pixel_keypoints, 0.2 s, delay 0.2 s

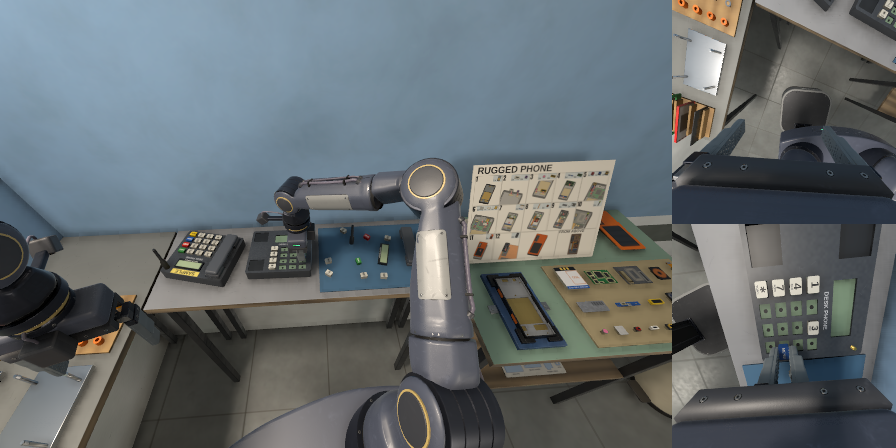R -101 87 798, 0 69 72, -5 -72 69, 14. L -333 184 397, 0 69 72, 93 -25 25, 110. Base. Camera 703, 0 -69 -72

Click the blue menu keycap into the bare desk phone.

R462507515466552520465543508 L209630500 B500500500
